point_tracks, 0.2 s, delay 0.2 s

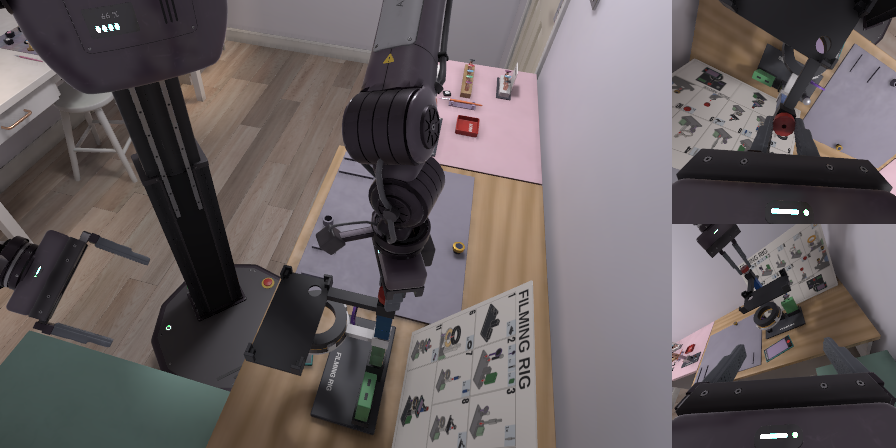R -304 107 615, 85 40 34, -31 91 -28, 110. L 77 98 622, 1 65 76, -12 -75 65, 29. Base. Camera 833, 3 -66 -75
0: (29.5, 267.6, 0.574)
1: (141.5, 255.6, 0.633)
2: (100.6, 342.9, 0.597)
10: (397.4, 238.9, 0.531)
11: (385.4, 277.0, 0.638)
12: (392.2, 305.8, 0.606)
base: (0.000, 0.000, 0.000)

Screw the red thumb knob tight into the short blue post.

0: (29.5, 267.6, 0.574)
1: (141.5, 255.6, 0.634)
2: (100.5, 342.9, 0.597)
10: (397.2, 238.6, 0.531)
11: (388.7, 279.8, 0.634)
12: (388.8, 302.8, 0.609)
